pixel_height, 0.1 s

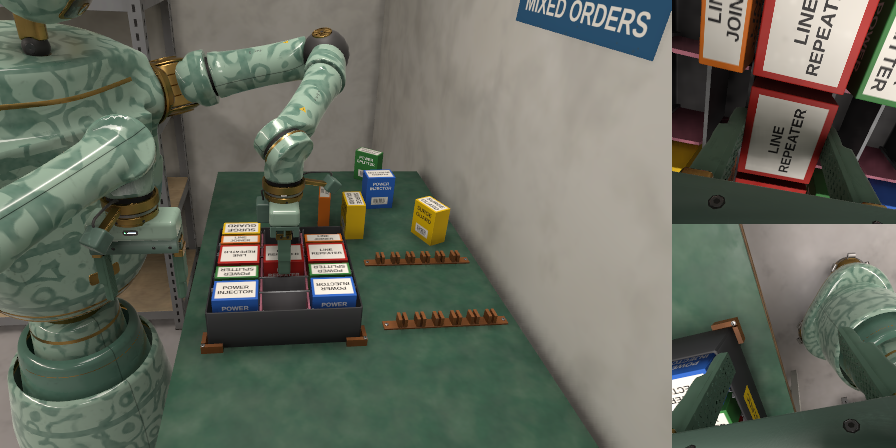R -248 431 547, 0 100 0, -99 0 -11, 86. L -69 477 713, 0 100 0, 12 0 -99, 57. Base. Camera 558, 2 49 87, 100 -5 0

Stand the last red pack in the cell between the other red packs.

R146288127 L283256080500500500517 B500500500
